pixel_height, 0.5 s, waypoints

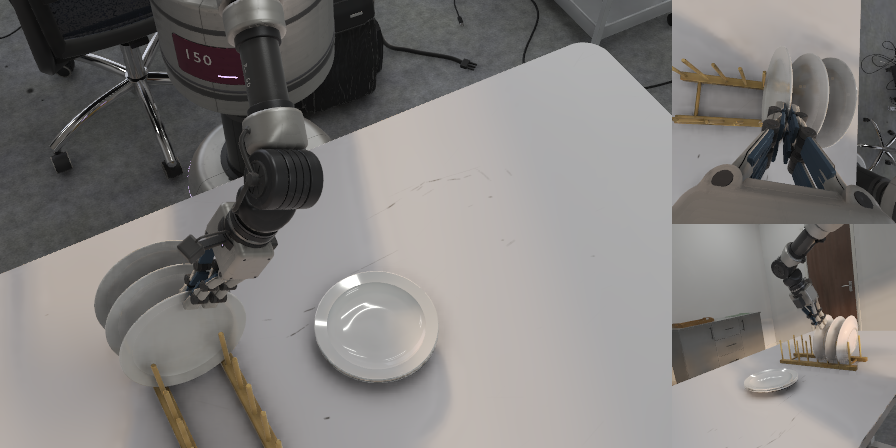R -203 1046 635, -49 87 -8, -34 -11 93, 6. Camera 1227, -2 81 58, 100 2 0

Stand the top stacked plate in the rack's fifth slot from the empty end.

R201292181500500500512
